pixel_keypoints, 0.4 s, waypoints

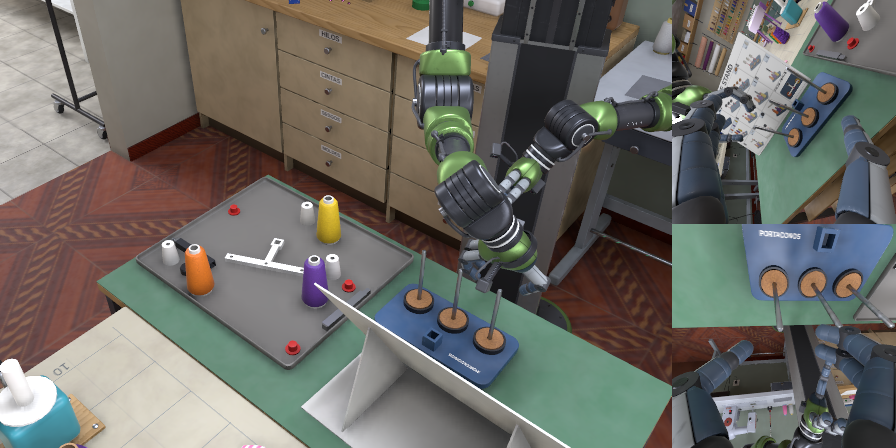R 278 94 1133, 12 49 86, -86 -39 34, 65, tips 0 -42 138, 12 41 139, -12 41 139. L 284 -19 1267, -68 65 -34, -13 35 93, 126, tips 0 75 145, 12 -74 147, -12 -74 147. Base. Camera 1787, 0 -77 -63

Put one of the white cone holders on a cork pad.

R670533500704610491624555509t500467507i500531508m500532508 L686425500i500500500m500500500 B500500500
